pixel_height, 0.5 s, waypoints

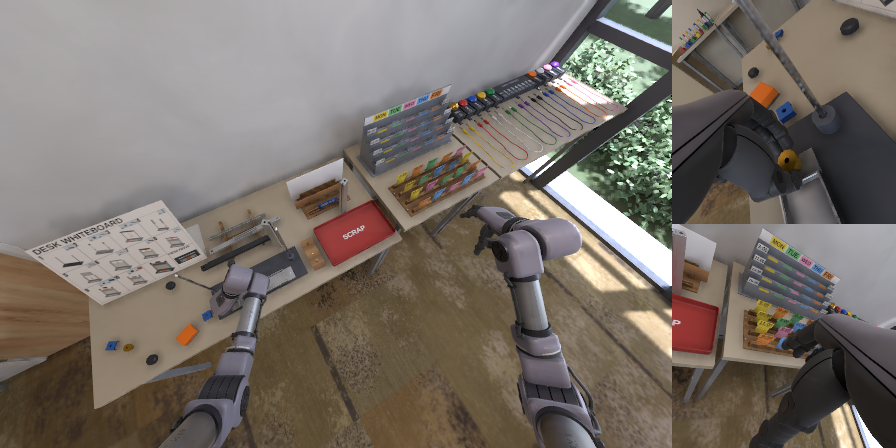R 400 599 277, 0 100 0, 0 0 100, 96, tips 15 -12 123, 26 105 124, 5 106 125, -16 106 122, -40 102 103. L -406 903 126, 0 100 1, 84 0 55, 27, tips 15 -26 125, 22 -68 125, 5 -68 125, -11 -40 64, -27 -38 58. Base. Head 0 63. Camera 950, 0 89 45, 100 0 0

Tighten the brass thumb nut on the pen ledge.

R471231352500500500500t500500500 L229300048499425499477t501483496i500509499m500509497r500500499l500500499 B500500500
